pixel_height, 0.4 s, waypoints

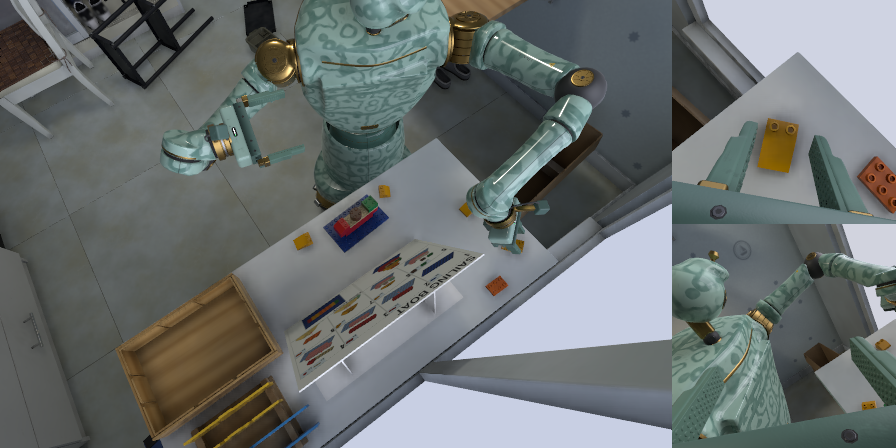R -135 587 457, 92 11 37, 33 27 -90, 110. L 398 892 301, 56 80 -19, -34 1 -94, 46. Base. Camera 942, -6 93 37, 100 7 0

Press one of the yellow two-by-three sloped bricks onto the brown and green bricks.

R288121355500500500500 L513242029 B500500500
